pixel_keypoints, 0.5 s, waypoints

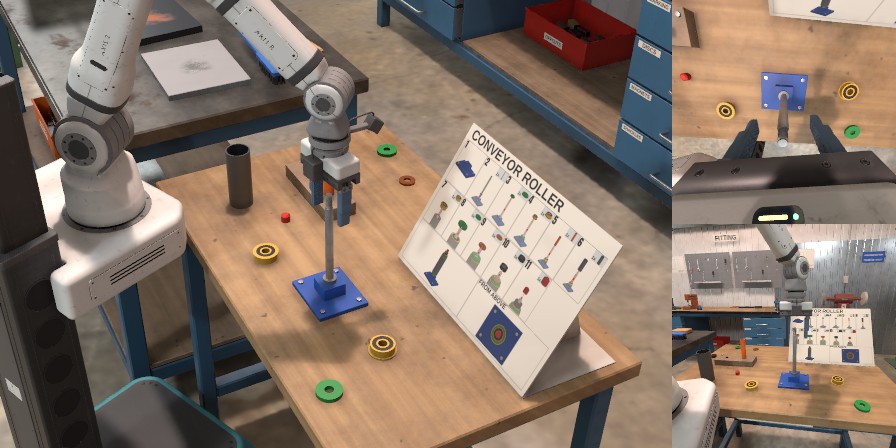R -10 -28 1652, 0 81 59, 58 48 -66, 68. Camera 1943, 0 -81 -59

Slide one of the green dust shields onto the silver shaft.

R499356457480434457506472453
